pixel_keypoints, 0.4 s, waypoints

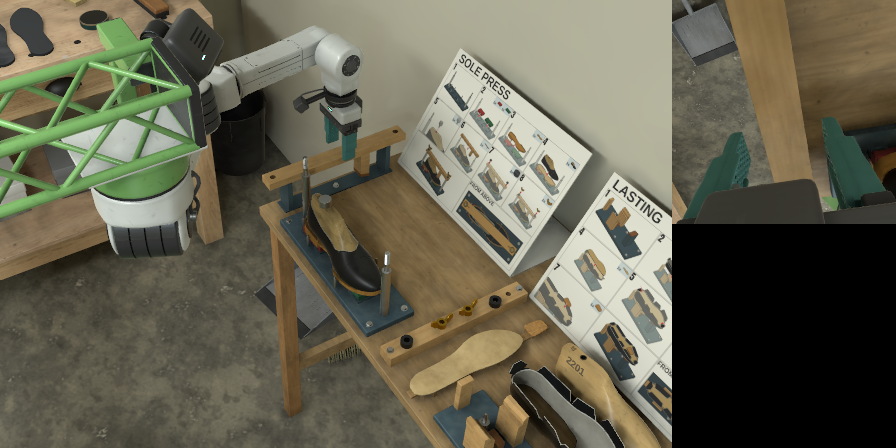R 10 -172 1876, 1 72 70, 50 60 -62, 60. Base. Camera 1302, 0 -72 -70

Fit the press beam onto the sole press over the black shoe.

R503331511494381510513411511 B500500500
